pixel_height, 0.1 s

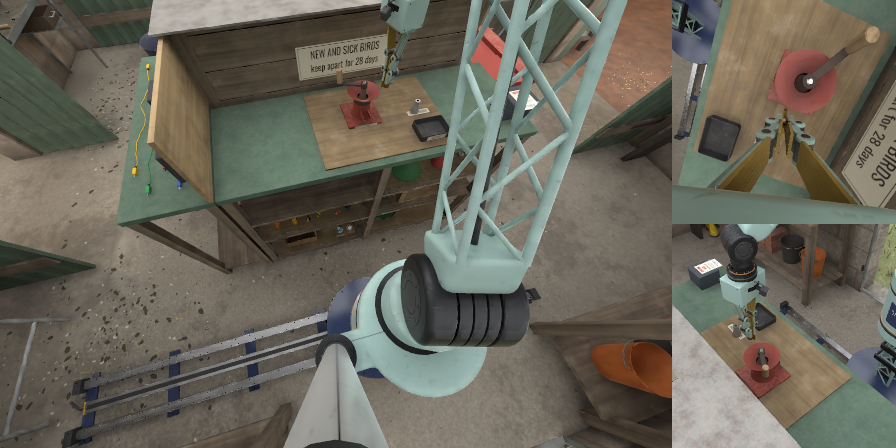R 197 534 853, -1 100 -1, -49 0 87, 5. Camera 703, 0 91 42, 100 0 0

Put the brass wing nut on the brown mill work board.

R392084132501532499495
